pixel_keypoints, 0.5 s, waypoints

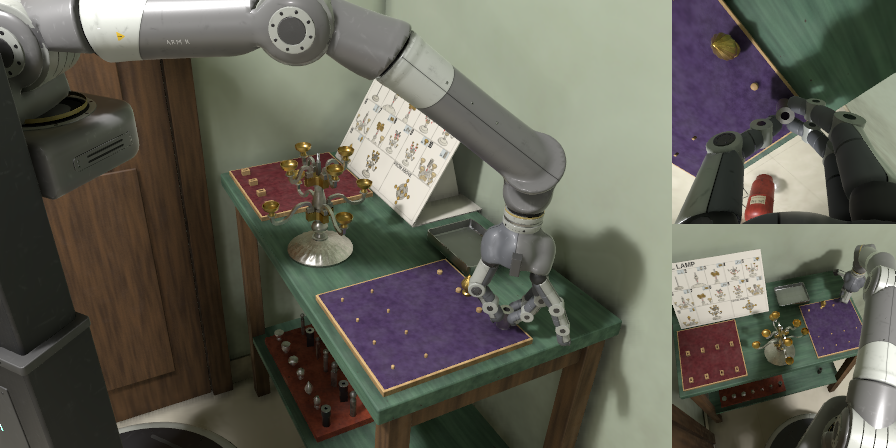R 289 150 1030, 0 86 52, 95 15 -26, 5, tips 0 -15 175, 30 13 177, 0 14 177, -30 95 176. Base. Camera 712, -1 -86 -51

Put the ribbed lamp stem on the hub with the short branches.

R678486470662578471674581471t500506498i500495498m500497499r500500500 B500500500
